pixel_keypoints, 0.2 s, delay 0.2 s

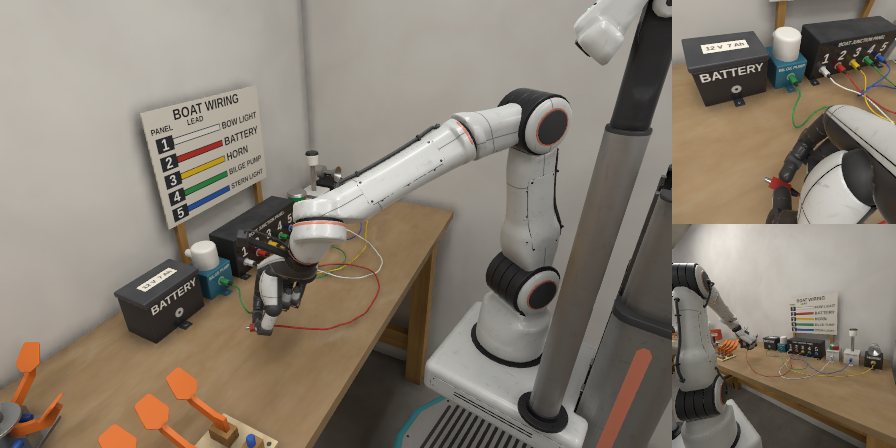R -155 211 812, -28 95 13, -28 -21 94, 0, tips 25 51 155, 27 78 157, 9 64 89, -14 61 80, -31 59 73. Base. Camera 1459, -3 -89 -46

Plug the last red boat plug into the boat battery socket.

R417566529398647534401641534t501510495i502490495m500500500r500500499l501500501
